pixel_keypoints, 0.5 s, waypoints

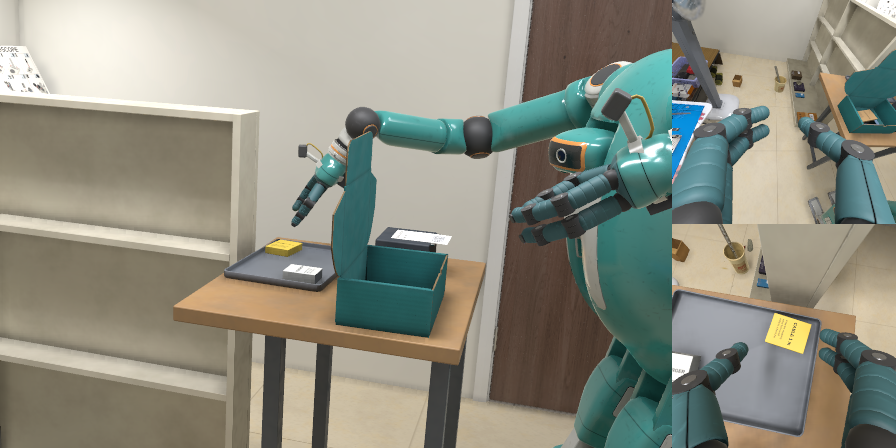R -78 -22 1617, -57 78 26, 6 -28 96, 79, tips 0 -49 145, 12 47 147, -12 48 146. L 202 -10 770, -81 36 46, 35 -34 87, 32, tips 0 25 146, 12 -24 147, -12 -24 147. Base. Camera 447, 5 -97 -23

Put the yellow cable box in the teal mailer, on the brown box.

R479430502440501511456482512t500500500i500500500m500500500 L813415500698472502692498497t500500500i500500500m500500500 B500500500
